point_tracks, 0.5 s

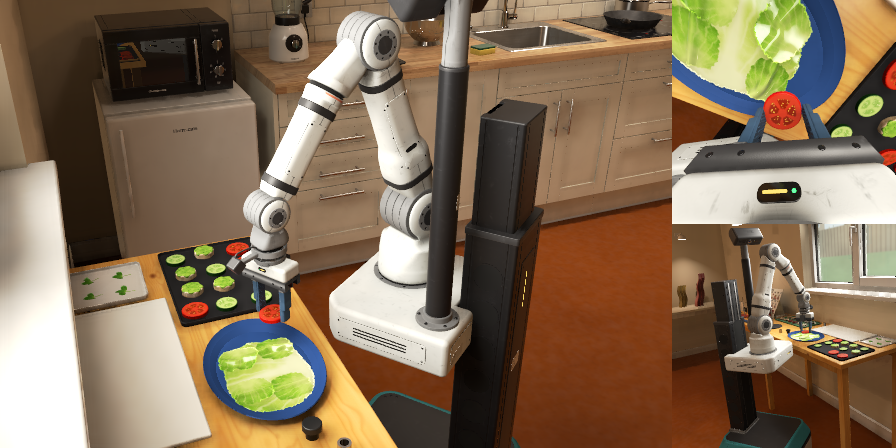R -128 174 1430, 1 89 46, -81 -26 52, 52. Base. Camera 870, -1 -89 -45
0: (268.9, 257.6, 1.375)
1: (285.8, 314.7, 1.411)
2: (258.5, 303.1, 1.449)
base: (0.000, 0.000, 0.000)

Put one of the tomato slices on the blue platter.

0: (281.1, 290.2, 1.272)
1: (299.0, 351.0, 1.309)
2: (269.7, 337.9, 1.346)
